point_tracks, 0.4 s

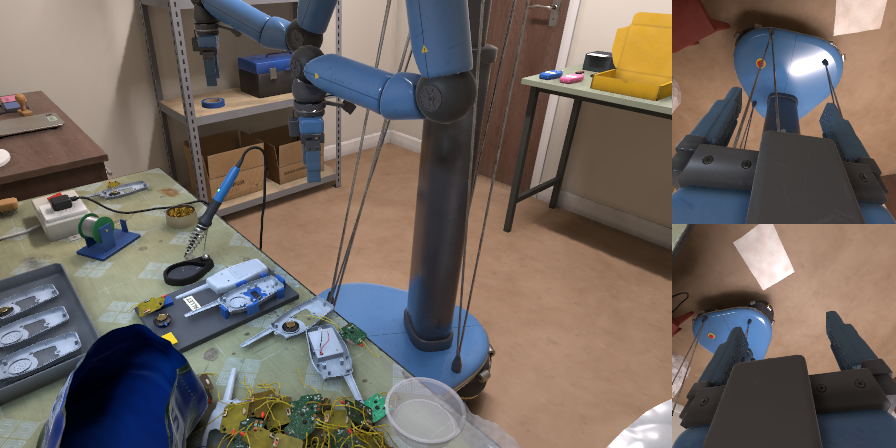R -364 -434 1432, 0 87 49, -14 -48 87, 94. L -55 -127 1085, 0 87 49, -14 -48 86, 94. Base. Camera 552, 0 -87 -49
0: (207.0, 33.9, 1.374)
1: (210.7, 81.3, 1.383)
2: (213.8, 72.8, 1.481)
10: (309.0, 114.0, 1.027)
11: (308.2, 157.2, 1.134)
12: (313.0, 176.6, 1.036)
base: (0.000, 0.000, 0.000)

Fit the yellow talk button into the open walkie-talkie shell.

0: (208.6, 33.2, 1.316)
1: (206.7, 81.3, 1.317)
2: (211.1, 75.9, 1.413)
10: (289.8, 123.7, 0.973)
11: (293.5, 170.7, 1.072)
12: (292.2, 188.2, 0.984)
